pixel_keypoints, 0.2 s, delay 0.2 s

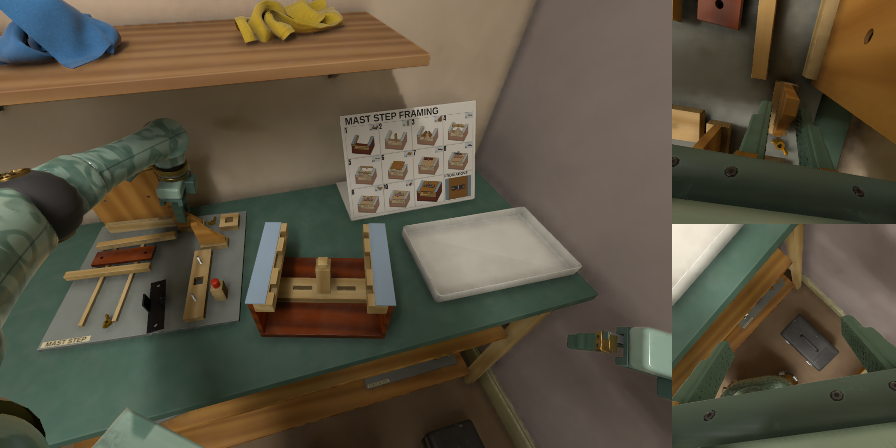R 417 193 428, 14 34 93, 94 25 -23, 110. L -389 -27 748, -17 70 69, -16 -71 69, 26. Base. Head 20 46. Camera 586, 0 -69 -72

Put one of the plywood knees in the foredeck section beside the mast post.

R862708500 L338427504350474504346493504 B500500500
